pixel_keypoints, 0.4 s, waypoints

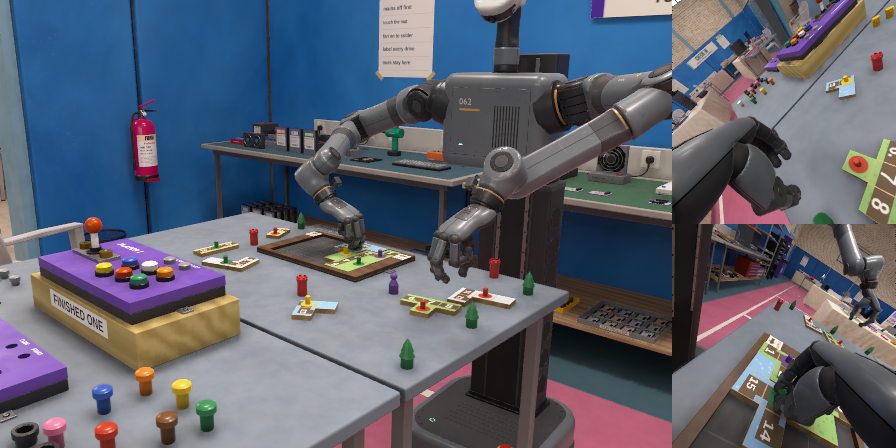R 49 53 1705, 18 95 27, 69 8 -72, 0, tips 16 39 123, 24 58 126, 6 46 121, -14 43 56. L 225 92 1213, -1 97 25, 86 -12 49, 35, tips 17 -21 123, 26 -73 125, 6 -72 125, -13 -40 66. Base. Camera 511, 0 -97 -25

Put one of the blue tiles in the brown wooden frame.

R510466500515528500520529500t500499500i500501500m500502500r500500500 L618480500624566499604573501t500500500i500500500m500500500r500500499 B500500500
